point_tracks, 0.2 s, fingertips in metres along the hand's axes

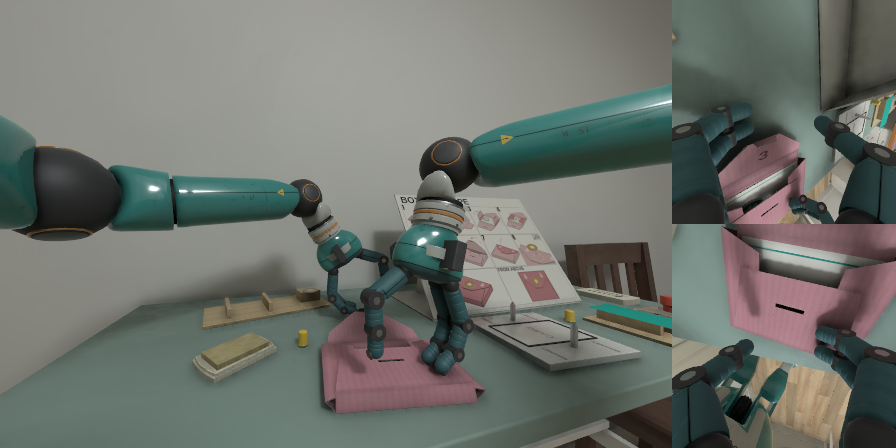R 82 147 271, -28 95 -16, 90 31 31, 67, tips 0 -42 142, 12 41 143, -12 41 143. L 67 145 477, 55 82 14, 83 -56 1, 66, tips 0 42 141, 12 -41 142, -12 -41 142. Base. Head 9 0. Camera 191, 0 -100 0
0: (428.8, 250.2, 0.290)
1: (374.2, 345.7, 0.257)
2: (435.5, 356.9, 0.284)
3 thumb: (0.000, -0.042, 0.142)
4 index: (0.012, 0.041, 0.143)
5 middle: (-0.012, 0.041, 0.143)
10: (335.7, 246.9, 0.460)
11: (386.2, 283.1, 0.477)
12: (350.9, 306.9, 0.477)
13 thumb: (0.000, 0.042, 0.141)
14 index: (0.012, -0.041, 0.142)
15 middle: (-0.012, -0.041, 0.142)
base: (0.000, 0.000, 0.000)
head: (0.155, 0.001)

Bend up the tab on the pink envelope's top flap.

0: (441.4, 251.6, 0.290)
1: (374.3, 335.4, 0.263)
2: (437.2, 360.0, 0.280)
3 thumb: (0.000, -0.043, 0.142)
4 index: (0.012, 0.042, 0.144)
5 middle: (-0.012, 0.042, 0.143)
10: (335.8, 247.0, 0.460)
11: (386.2, 283.2, 0.477)
12: (350.9, 307.1, 0.477)
13 thumb: (0.000, 0.041, 0.141)
15 middle: (-0.012, -0.042, 0.142)
head: (0.153, 0.002)
